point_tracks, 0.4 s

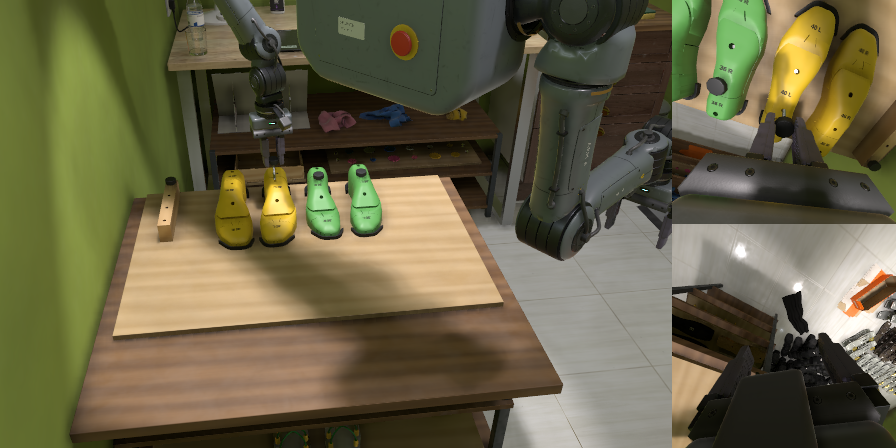R 607 14 1293, 1 83 55, 73 37 -57, 94. L -156 -161 1582, 1 84 55, -95 17 -25, 26. Base. Camera 892, -1 -83 -55
0: (650.4, 178.3, 1.227)
1: (607.3, 219.6, 1.326)
2: (663.5, 240.9, 1.260)
10: (269.1, 113.3, 1.517)
11: (263.1, 159.6, 1.577)
12: (281.4, 156.9, 1.588)
base: (0.000, 0.000, 0.000)

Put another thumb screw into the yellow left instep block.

10: (269.5, 115.3, 1.523)
11: (268.6, 160.7, 1.586)
12: (276.6, 159.5, 1.591)
